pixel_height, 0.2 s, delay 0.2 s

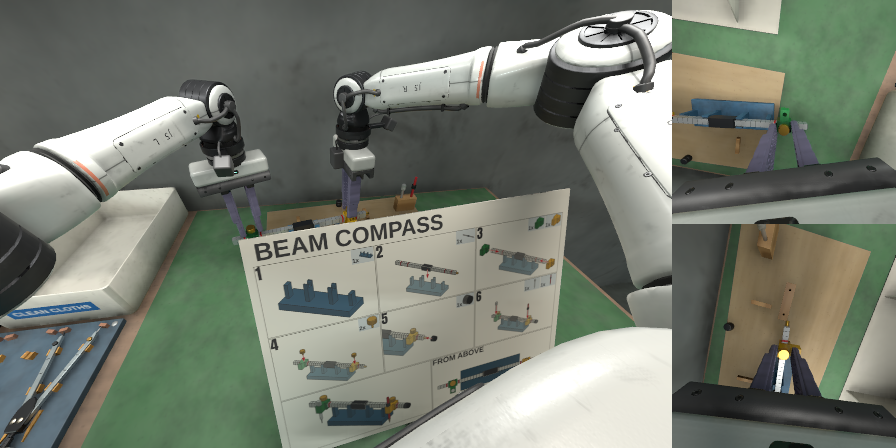R 34 359 462, 0 100 0, 30 0 -95, 26. L -195 358 389, 0 100 0, -87 0 -49, 26. Base. Head -25 42. Camera 463, 0 67 75, 100 0 0

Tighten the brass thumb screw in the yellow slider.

R349207104500397500500 L249226105500398500500 B500500500
